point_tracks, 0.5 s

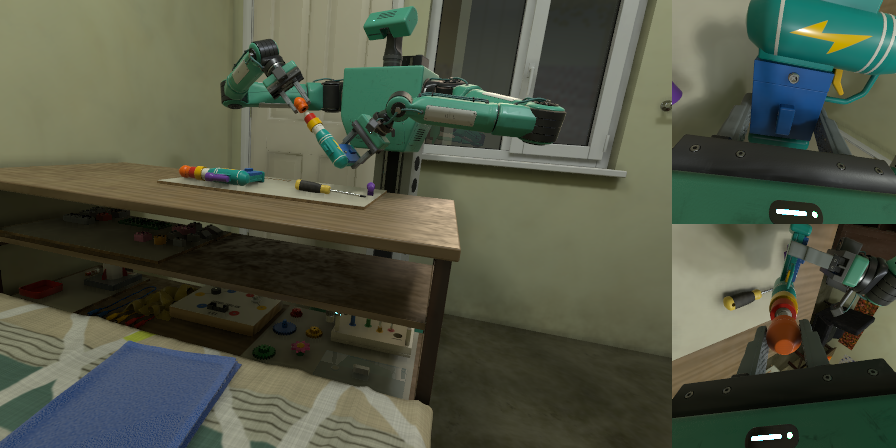R -105 -353 1077, 55 81 -18, 82 -57 -6, 35. L 39 -207 1109, -65 56 51, -55 -81 18, 64. Camera 921, 8 -97 -23
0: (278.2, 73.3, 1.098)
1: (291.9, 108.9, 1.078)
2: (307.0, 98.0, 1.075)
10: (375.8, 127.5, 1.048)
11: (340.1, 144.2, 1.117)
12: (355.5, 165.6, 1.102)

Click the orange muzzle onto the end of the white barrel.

0: (280.4, 76.9, 1.096)
1: (295.8, 111.7, 1.077)
2: (308.2, 102.8, 1.074)
10: (376.0, 127.4, 1.048)
11: (341.1, 145.2, 1.116)
12: (354.6, 164.1, 1.102)
